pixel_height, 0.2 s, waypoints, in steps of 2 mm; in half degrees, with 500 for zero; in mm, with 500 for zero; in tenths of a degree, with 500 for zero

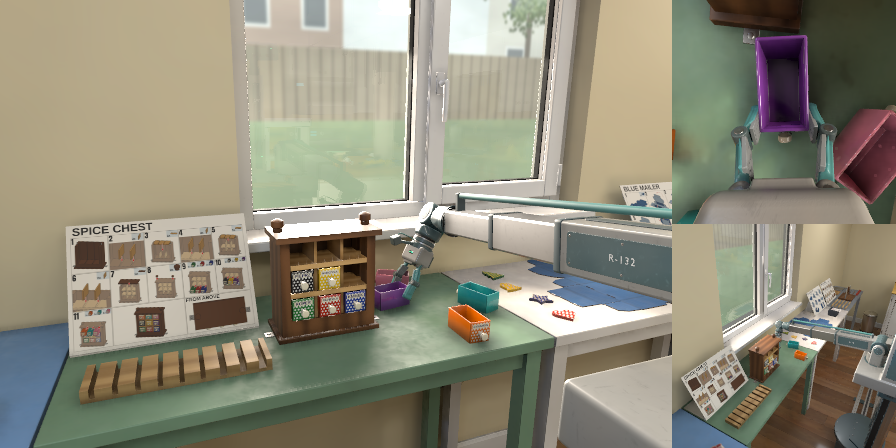R 179 479 1224, -44 87 -24, -48 0 88, 53. Base. Camera 1318, 0 23 97, 100 0 0

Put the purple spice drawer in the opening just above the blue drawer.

R404278441500511500490
